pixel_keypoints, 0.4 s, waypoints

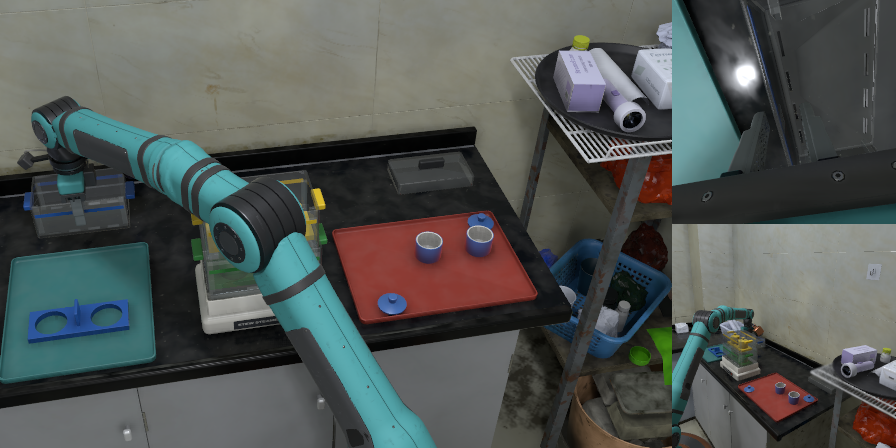R -530 -22 1722, -2 76 65, -22 -64 74, 32. Base. Camera 1893, 2 -76 -65

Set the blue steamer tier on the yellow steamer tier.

R235413500245488507246478493 B500500500
